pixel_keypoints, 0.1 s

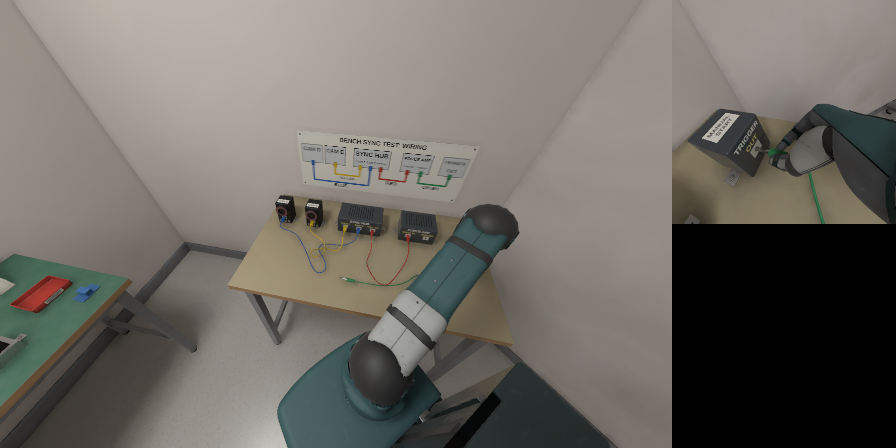R 571 117 970, -3 -6 100, 96 27 5, 1, tips 16 37 124, 16 60 125, 7 45 62. Base. Head -32 44. Camera 810, 0 -71 -70

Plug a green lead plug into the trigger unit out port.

R649547500629538500631539500t500507498i501493498m500500500 B500500500
